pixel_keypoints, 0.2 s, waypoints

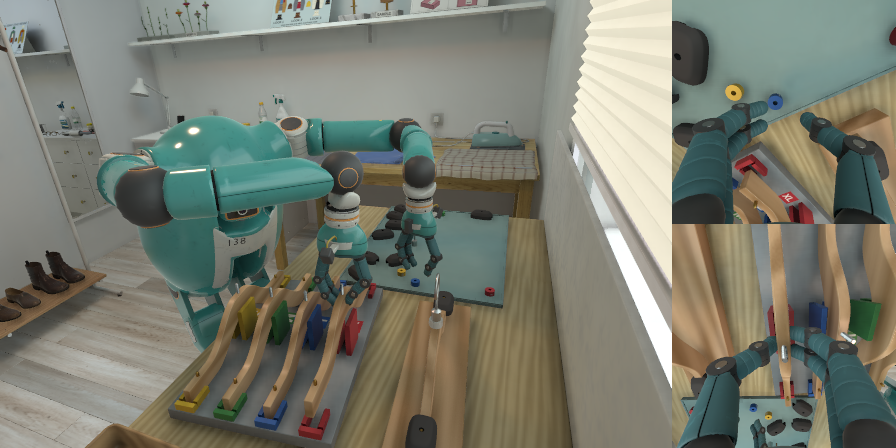R 12 134 755, 1 93 37, -95 -10 28, 7, tips 0 -13 144, 12 11 146, -12 11 146. L 199 101 978, 7 92 40, 62 27 -74, 35, tips 0 27 146, 12 -25 147, -12 -26 146. Base. Camera 563, -7 -91 -40

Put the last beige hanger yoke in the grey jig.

R506522503511610504500608502t500534476i500470482m500469482 L581493500589566503574556497t500500500i500500500m500499500 B500500500
